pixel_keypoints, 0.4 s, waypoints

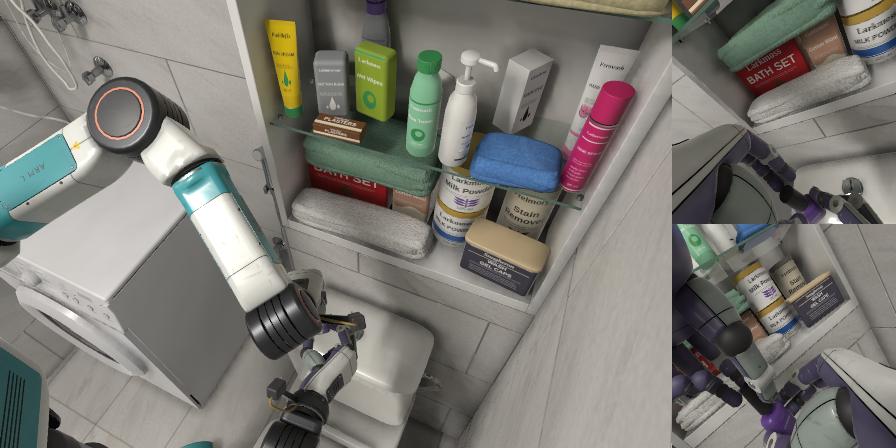R -26 184 789, -30 -50 81, 94 -28 17, 20, tips 15 32 122, 23 67 122, 6 68 122, -8 29 64, -17 31 57. L -30 150 754, 13 61 78, 7 78 -62, 31, tips 15 -24 122, 24 -70 123, 6 -70 123, -8 -31 78, -18 -32 70. Camera 1755, -6 -62 -78

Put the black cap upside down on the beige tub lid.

R505733501478657502491650499t502528487i498486496m500485494r500499500l501500501 L456562526474649502489610501t500500500i500499500m500500500r500500499l501501499
